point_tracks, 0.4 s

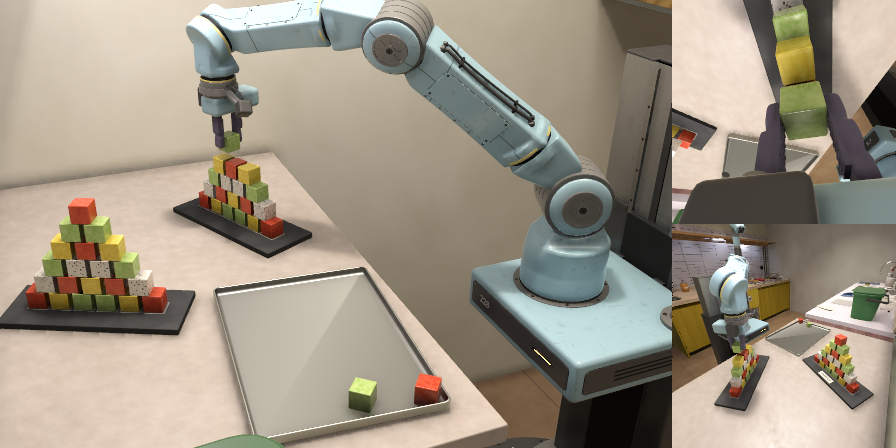R -209 -154 1400, 0 89 45, 68 -33 66, 30. Base. Camera 1543, 0 -89 -45
0: (217.0, 74.9, 1.347)
1: (210.6, 142.4, 1.384)
2: (231.6, 135.6, 1.417)
base: (0.000, 0.000, 0.000)

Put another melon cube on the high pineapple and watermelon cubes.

0: (217.5, 85.1, 1.356)
1: (207.5, 153.2, 1.388)
2: (235.4, 143.7, 1.431)
